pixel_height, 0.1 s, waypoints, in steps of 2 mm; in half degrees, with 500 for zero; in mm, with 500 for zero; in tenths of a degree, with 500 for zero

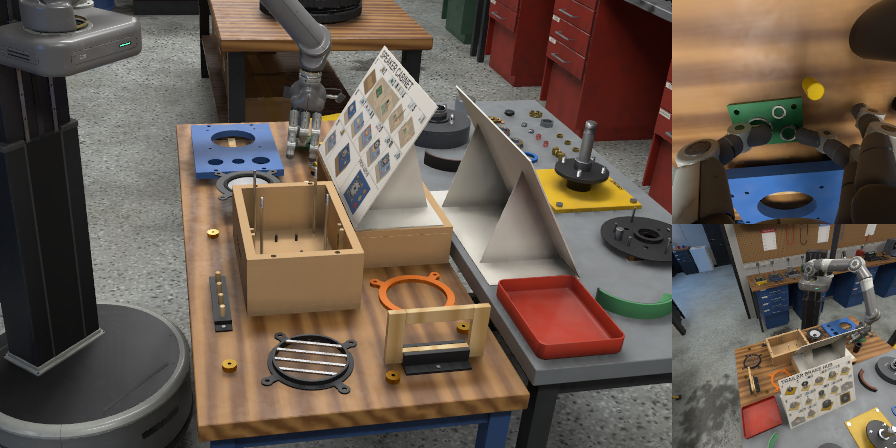R -56 870 2117, -10 99 -3, 4 -3 -100, 28, tips 0 -27 158, 30 96 175, 0 24 160, -30 107 171. Base. Camera 1694, 2 47 88, 100 -5 0

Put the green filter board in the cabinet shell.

R300139413501499501486t500510495i500500500m500485493r500495503
